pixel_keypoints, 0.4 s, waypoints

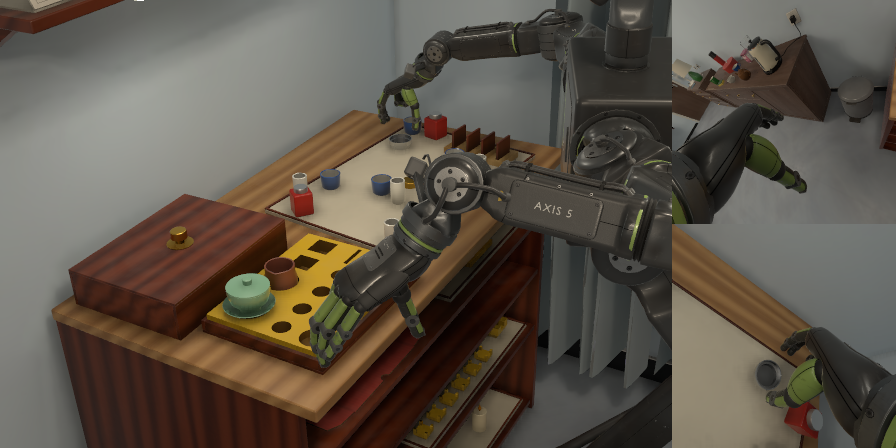R 154 -247 2230, 5 87 49, -80 -26 55, 70, tips 15 4 125, 23 89 125, 6 89 125, -10 40 66, -21 39 59. L 40 134 1098, 6 87 49, 98 -15 16, 96, tips 15 12 123, 21 -106 124, 4 -106 125, -13 -107 122, -28 -104 102. Base. Camera 1750, -6 -87 -49

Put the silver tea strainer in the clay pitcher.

R563282504580358503546346505t501500500i500500500m500500500r500500500l500500500 L528537500 B500500500
